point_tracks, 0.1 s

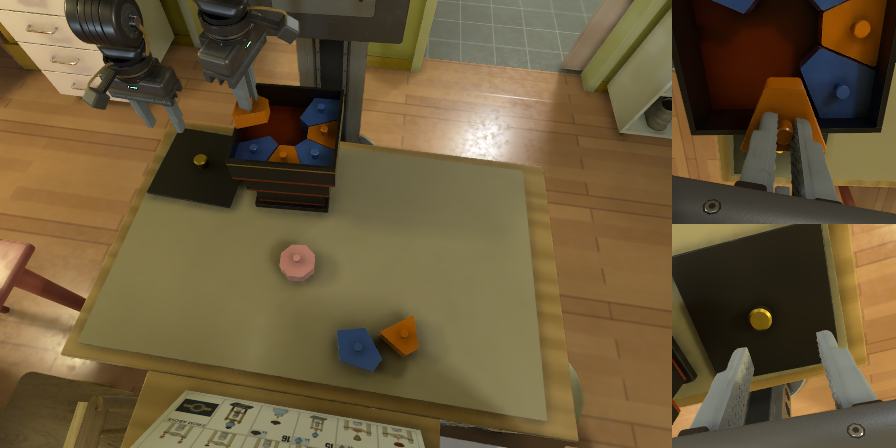R -327 -194 709, -1 46 89, -98 -18 8, 50. L -148 -211 620, -1 46 89, -34 84 -43, 12. Base. Camera 696, 1 -46 -89
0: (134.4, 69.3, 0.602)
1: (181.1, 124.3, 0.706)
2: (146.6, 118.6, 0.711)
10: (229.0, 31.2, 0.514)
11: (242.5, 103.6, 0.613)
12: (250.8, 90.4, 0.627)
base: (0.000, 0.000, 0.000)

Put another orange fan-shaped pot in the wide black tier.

0: (134.4, 69.5, 0.602)
1: (181.1, 124.4, 0.706)
2: (146.5, 118.7, 0.711)
10: (232.2, 40.8, 0.526)
11: (245.8, 109.0, 0.627)
12: (252.7, 97.1, 0.639)
